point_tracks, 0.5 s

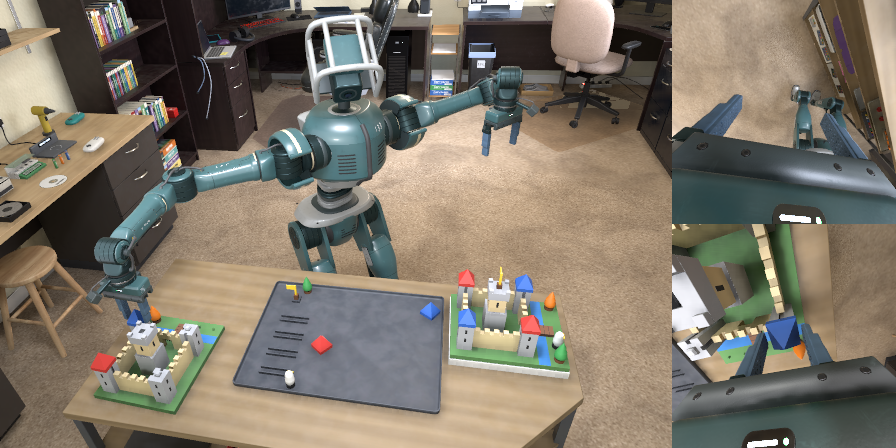R -512 235 1279, 5 83 56, -97 -10 24, 48. L 497 -237 1511, 6 82 57, -83 35 -42, 110. Base. Camera 1006, -5 -82 -57
0: (122.5, 278.8, 1.212)
1: (147.6, 316.3, 1.271)
2: (124.6, 312.4, 1.287)
10: (503.8, 107.1, 1.442)
11: (483.4, 151.0, 1.483)
12: (513.2, 138.8, 1.538)
base: (0.000, 0.000, 0.000)

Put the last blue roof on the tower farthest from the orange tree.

0: (125.4, 264.3, 1.188)
1: (151.0, 303.4, 1.247)
2: (126.5, 300.1, 1.261)
10: (503.8, 107.1, 1.442)
11: (483.3, 151.0, 1.483)
12: (513.1, 138.7, 1.538)
